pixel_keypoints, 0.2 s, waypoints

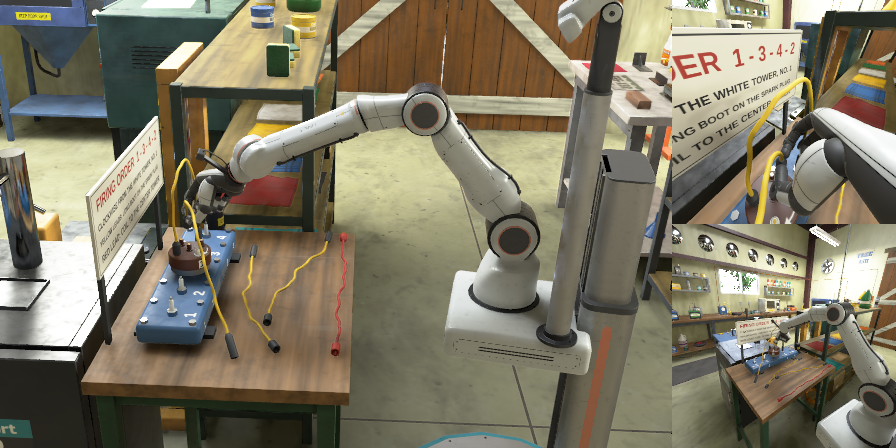R -378 -5 1920, -51 84 21, -31 -40 86, 4, tips 26 47 155, 29 82 157, 9 64 89, -14 61 80, -31 59 72. Base. Camera 1007, 2 -90 -43

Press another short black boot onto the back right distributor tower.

R367445499346506500346502496t500519491i500482489m500500500r500500500l501500500 B500500500
